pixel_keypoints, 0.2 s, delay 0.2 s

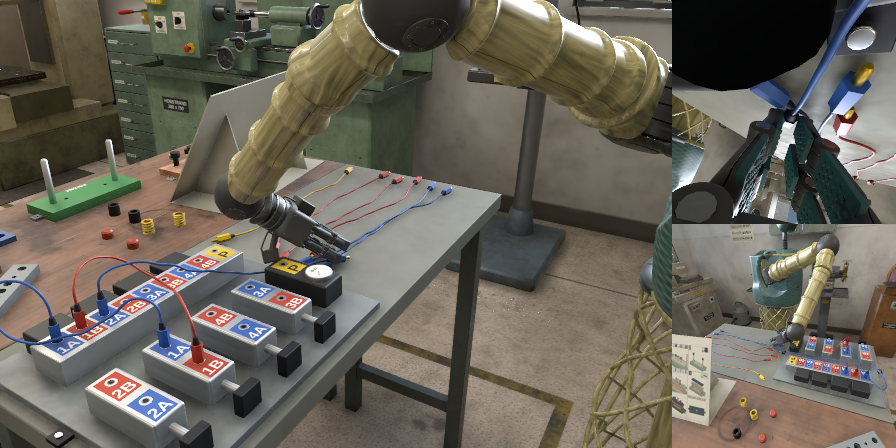R -4 45 1117, 69 41 60, -48 -35 80, 14. Camera 548, -1 -91 -42

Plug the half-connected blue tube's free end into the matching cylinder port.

R449468478497514485492509475
